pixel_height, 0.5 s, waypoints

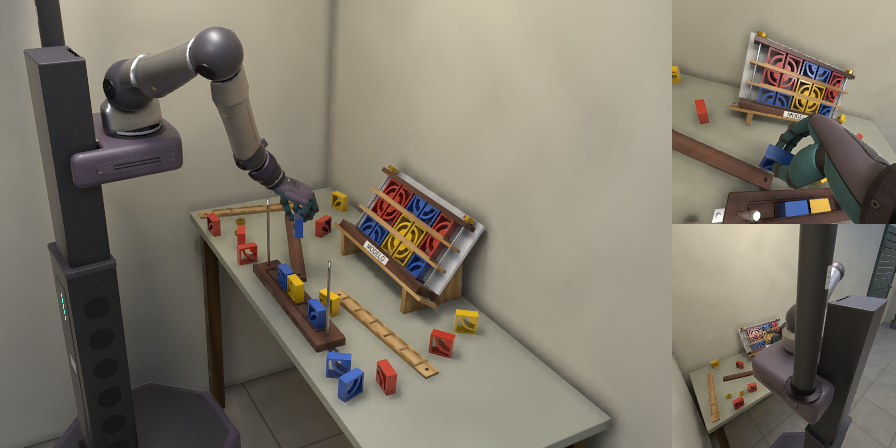R -68 781 1578, 1 97 23, 99 -4 9, 18, tips 15 30 124, 23 63 125, 7 63 125, -10 42 56, -22 42 51. Base. Camera 960, 2 45 89, 100 -4 0

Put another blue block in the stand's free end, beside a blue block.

R276234143500458500485t501510497i499494498m500496498r500500500l500500500 B500500500
